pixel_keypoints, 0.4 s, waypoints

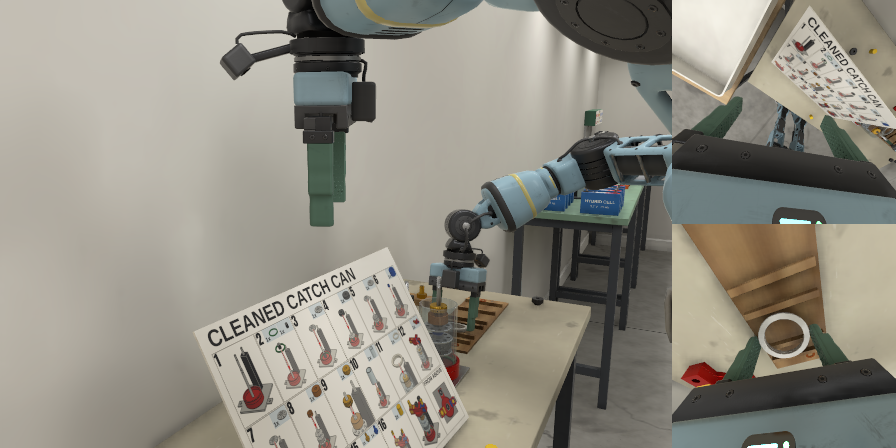R 252 210 1292, -9 100 4, 81 9 -57, 70. L -6 -23 589, 1 98 21, 10 -21 97, 110. Base. Camera 515, -2 -98 -21

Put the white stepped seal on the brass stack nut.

R620554497597631495634641498 L491276501 B500500500
